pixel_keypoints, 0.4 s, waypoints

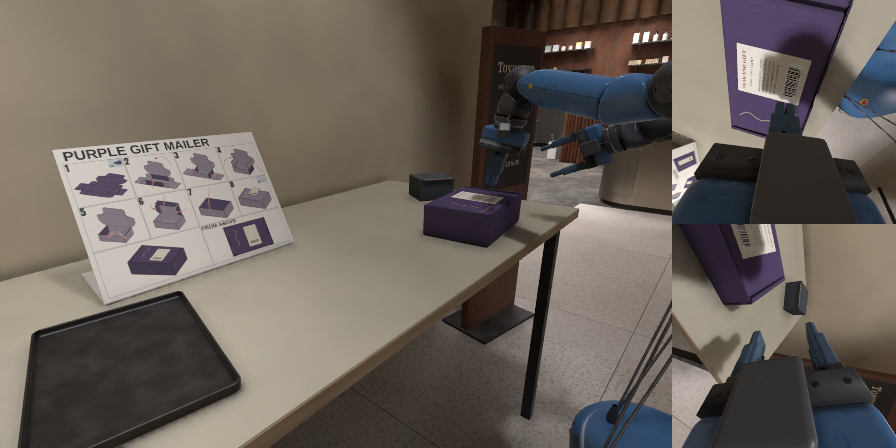R 558 -164 997, -65 24 72, -34 -94 1, 60. L 383 -110 948, -12 90 43, 76 36 -53, 2. Base. Camera 335, -3 -95 -31

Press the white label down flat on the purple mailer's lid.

R766377499718426499708382499 L658325406660414392626400429 B500500500
